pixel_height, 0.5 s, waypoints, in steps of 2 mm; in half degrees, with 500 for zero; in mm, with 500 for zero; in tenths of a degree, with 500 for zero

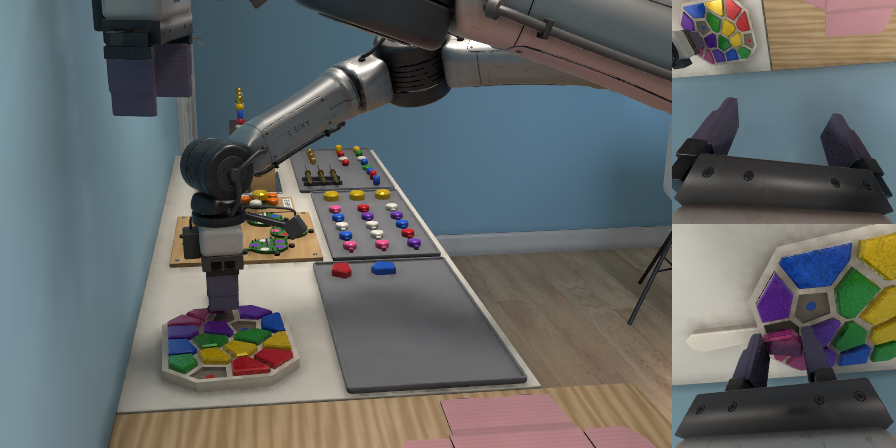R -153 448 1088, 0 100 -1, 19 -1 -98, 39. L -170 134 819, 0 100 0, -14 0 -99, 94. Base. Camera 1345, 0 31 95, 100 0 0

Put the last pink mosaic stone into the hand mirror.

R222296447501500500492 L153092606 B500500500
